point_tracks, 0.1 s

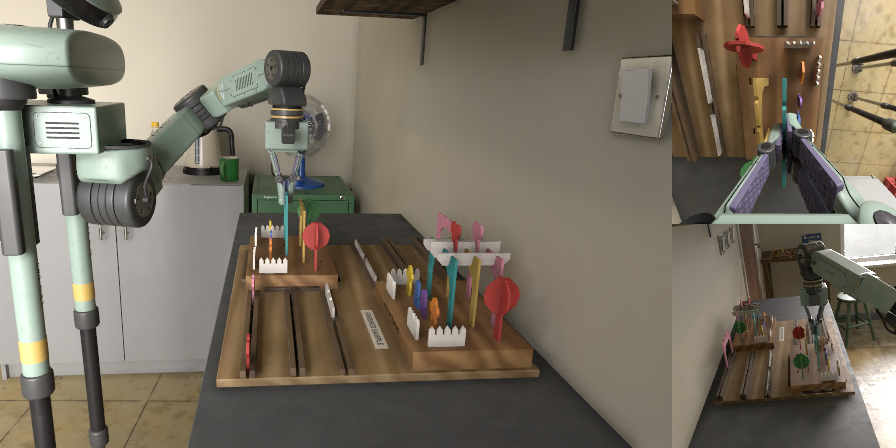R -101 -59 1107, -3 97 25, -99 0 -12, 3. Base. Camera 386, 3 -97 -25
0: (285.6, 134.1, 1.078)
1: (290.5, 194.0, 1.109)
2: (279.3, 193.9, 1.106)
base: (0.000, 0.000, 0.000)

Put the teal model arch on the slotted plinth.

0: (285.5, 137.7, 1.080)
1: (289.8, 197.4, 1.110)
2: (279.9, 197.3, 1.108)
